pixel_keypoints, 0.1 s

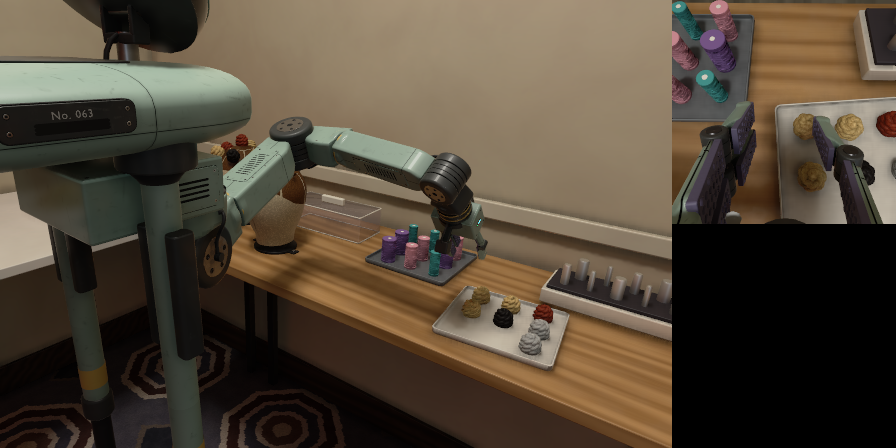R 280 51 1018, 37 53 77, 80 23 -55, 50. Base. Camera 518, 3 -94 -34

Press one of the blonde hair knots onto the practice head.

R632518501625552502656566501 B500500500
